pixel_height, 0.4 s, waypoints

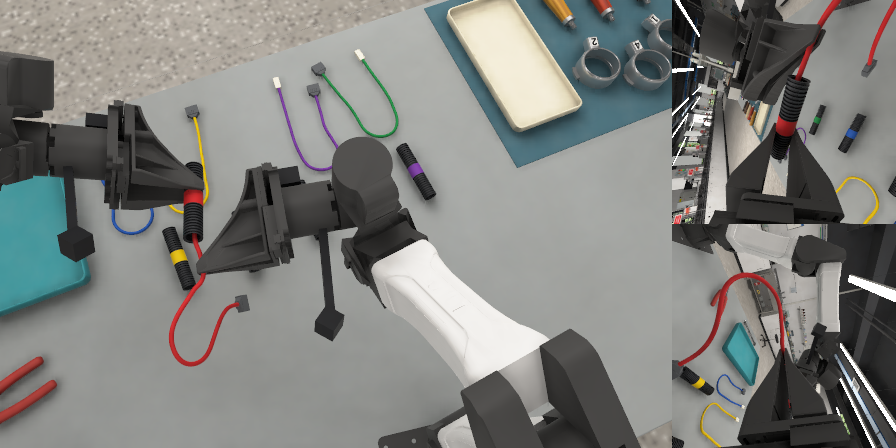R -129 520 135, -98 0 -19, 0 -100 0, 3. L -159 534 228, 91 41 11, -36 88 -29, 20. Camera 760, 1 94 33, 100 -1 0

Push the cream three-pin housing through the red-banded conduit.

R206259239499500500497 L191190226500500500495
